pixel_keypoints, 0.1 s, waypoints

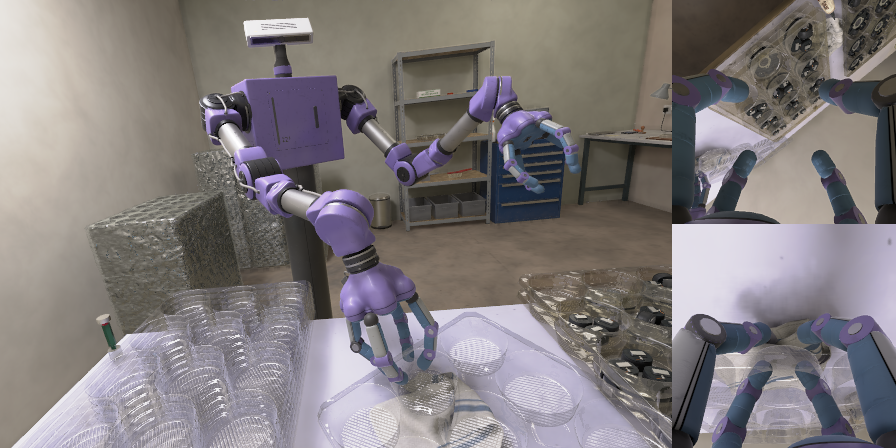R 117 240 588, 38 92 5, 85 -33 -41, 44, tips 0 -32 179, 32 0 179, 0 31 179, -32 0 179. L 518 -120 809, 33 86 -38, 94 -29 18, 100, tips 0 60 179, 60 0 179, 0 -60 179, -60 0 179. Camera 462, -11 -95 -29

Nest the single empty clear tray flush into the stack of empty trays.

R540611504553709497580701505t500506500i495500500m500495500r506500500 L687367500733415499694433501t500499500i501500500m500501500r500500500
